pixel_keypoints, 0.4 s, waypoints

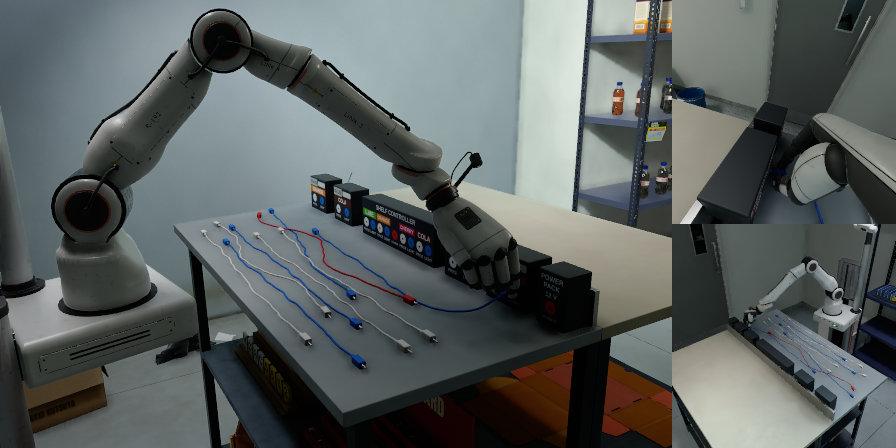R 318 120 1124, 37 82 43, 38 28 -88, 0, tips 20 52 176, 22 83 179, 9 65 90, -14 61 80, -32 60 72. Base. Camera 492, -4 -96 -28

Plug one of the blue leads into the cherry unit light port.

R643520495657593497664601493t500498500i500502500m500500500r500500500l501500500 B500500500
